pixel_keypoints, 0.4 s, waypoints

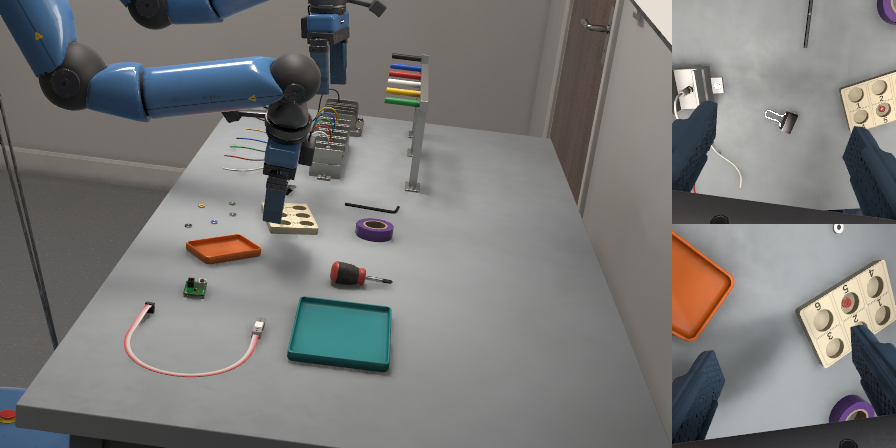R -92 -48 1760, -14 72 68, 11 -67 73, 94. L -11 -251 1982, 2 96 29, -30 28 -91, 94. Camera 646, 11 -94 -34

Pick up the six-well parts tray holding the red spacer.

R463375527423469541479430524
